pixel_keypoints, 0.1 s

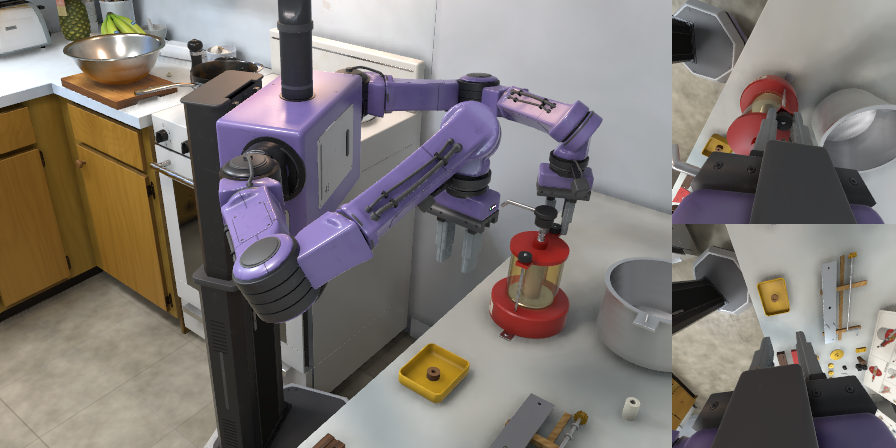R 187 52 1009, 0 86 51, 75 34 -57, 34. L 432 3 1280, 0 86 51, 97 12 -20, 22. Base. Camera 1662, 0 -86 -51

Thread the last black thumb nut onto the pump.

R627447500 L729420500732504499703499501 B500500500
